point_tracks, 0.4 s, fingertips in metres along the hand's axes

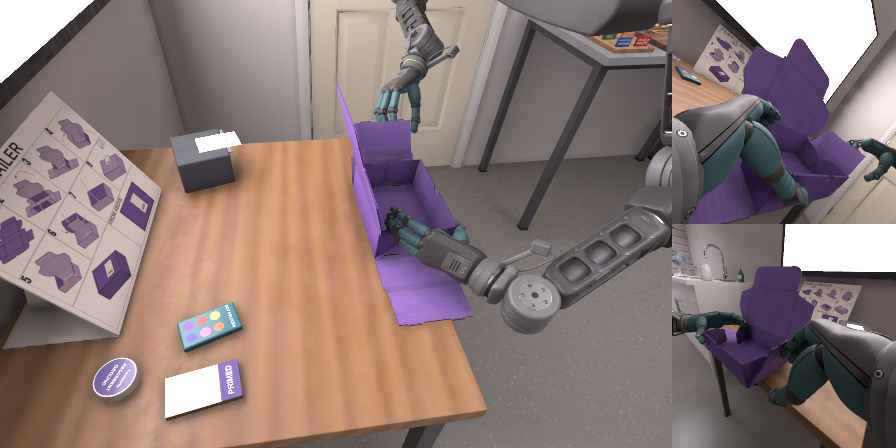R 155 -222 884, 8 99 13, -78 14 -61, 52, tips 15 13 124, 21 80 126, 4 80 125, -12 81 121. L 164 -11 707, -16 -53 83, 95 16 28, 96, tips 15 16 120, 21 -111 120, 6 -114 120, -6 -114 118. Base. Camera 1275, 2 -72 -69
0: (400.2, 71.3, 0.869)
1: (413.5, 126.1, 0.906)
2: (392.0, 125.7, 0.862)
3 thumb: (0.015, 0.013, 0.124)
4 index: (0.021, 0.080, 0.126)
5 middle: (0.004, 0.080, 0.125)
6 ring: (-0.012, 0.081, 0.121)
10: (451.8, 256.9, 0.607)
11: (452.0, 222.2, 0.723)
12: (396.0, 212.0, 0.690)
13 thumb: (0.015, 0.016, 0.120)
14 index: (0.021, -0.111, 0.120)
15 middle: (0.006, -0.114, 0.120)
16 ring: (-0.006, -0.114, 0.118)
base: (0.000, 0.000, 0.000)

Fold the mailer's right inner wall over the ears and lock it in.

0: (398.0, 68.7, 0.824)
1: (406.9, 124.7, 0.889)
2: (395.0, 128.2, 0.831)
4 index: (0.022, 0.080, 0.125)
10: (450.2, 258.5, 0.612)
11: (451.6, 222.8, 0.727)
12: (395.1, 214.2, 0.696)
13 thumb: (0.015, 0.013, 0.121)
14 index: (0.021, -0.110, 0.121)
15 middle: (0.004, -0.112, 0.122)
16 ring: (-0.012, -0.110, 0.121)
